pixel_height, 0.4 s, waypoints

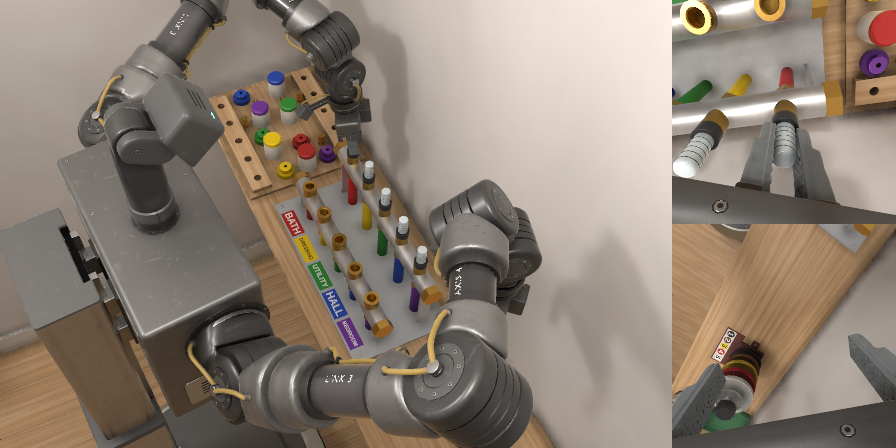R 207 1035 565, 0 100 0, 34 0 94, 110. L 24 1226 1088, 13 99 1, -3 0 100, 17. Base. Camera 1422, -1 81 59, 100 1 0

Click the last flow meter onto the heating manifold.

R483324387 L352144195500500500512 B500500500
